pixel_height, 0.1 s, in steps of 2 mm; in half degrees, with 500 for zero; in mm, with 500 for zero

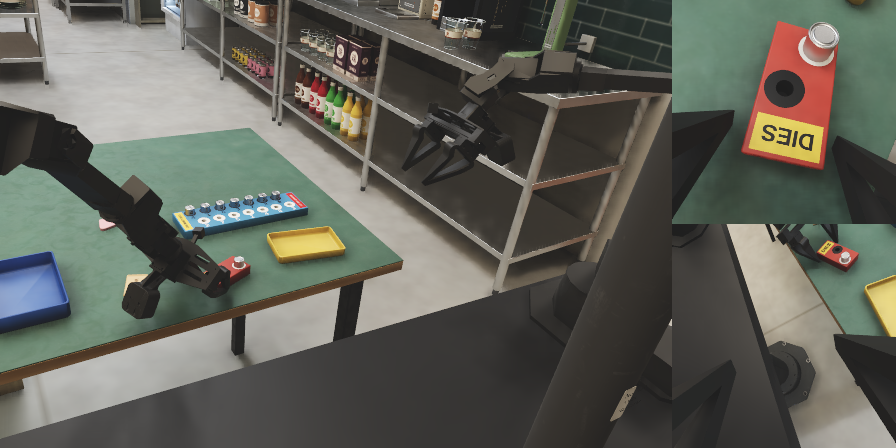R 174 363 811, -58 76 -30, -34 11 93, 66. L -155 608 802, 35 79 50, 82 1 -58, 66. Camera 1422, 6 50 86, 99 -11 0

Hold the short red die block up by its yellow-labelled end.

R418171530 L209280407500500500500
